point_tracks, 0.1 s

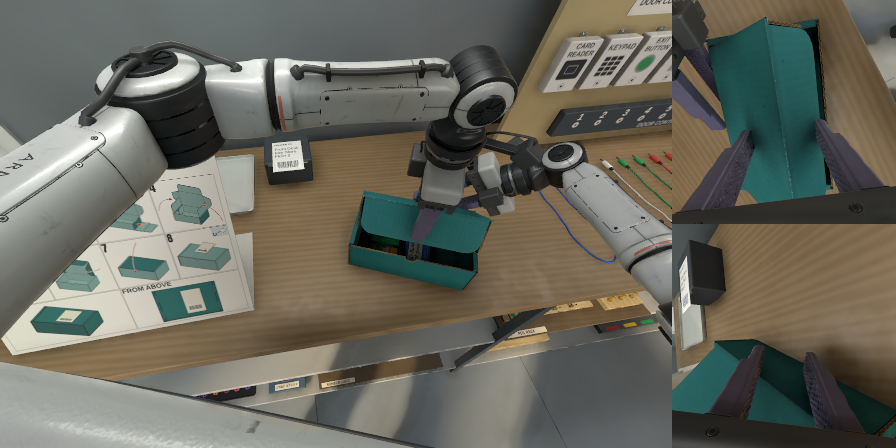R 205 -47 664, -73 21 65, 62 60 51, 46. L 154 -15 523, 4 48 88, -25 86 -45, 70. Base. Head 10 52. Camera 550, 0 -61 -79
0: (478.9, 187.6, 0.586)
1: (417.1, 193.3, 0.648)
2: (430.4, 211.5, 0.681)
10: (437.8, 173.0, 0.417)
11: (416.9, 236.5, 0.502)
12: (422.5, 194.5, 0.543)
base: (0.000, 0.000, 0.000)
head: (0.174, 0.909)

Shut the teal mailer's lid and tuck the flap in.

0: (478.9, 187.7, 0.586)
1: (417.1, 193.3, 0.648)
2: (430.4, 211.5, 0.681)
10: (435.0, 179.2, 0.431)
11: (415.2, 239.6, 0.517)
12: (420.8, 198.4, 0.557)
head: (0.172, 0.906)
